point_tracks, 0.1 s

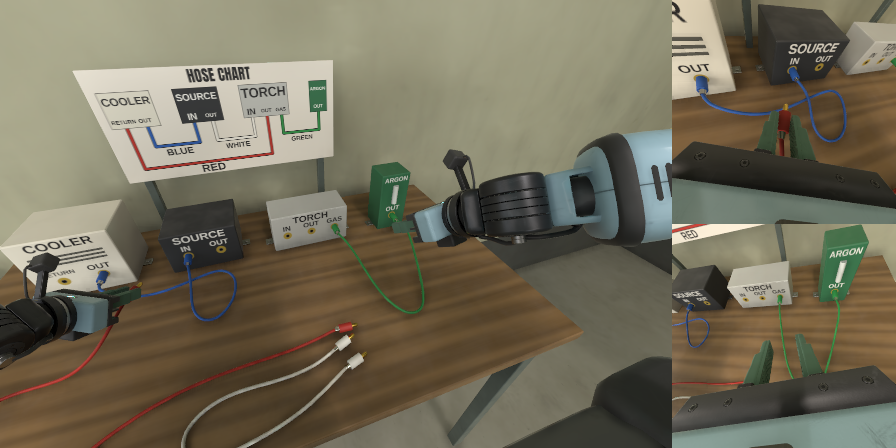R 137 0 527, -39 11 91, 86 -30 41, 32. L -417 140 548, 12 -2 99, 99 9 -12, 16. Base. Head -19 37. Camera 1395, 0 -80 -60
0: (455.5, 214.7, 0.417)
1: (395.5, 227.2, 0.516)
2: (416.1, 219.1, 0.537)
10: (60.0, 313.7, 0.429)
11: (135.3, 293.7, 0.546)
12: (119.1, 291.6, 0.551)
base: (0.000, 0.000, 0.000)
head: (-0.323, 0.645)

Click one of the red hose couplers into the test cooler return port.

0: (455.5, 214.5, 0.417)
1: (395.5, 227.1, 0.516)
2: (416.1, 218.9, 0.537)
10: (28.6, 316.8, 0.424)
11: (102.0, 294.4, 0.543)
12: (91.8, 294.4, 0.544)
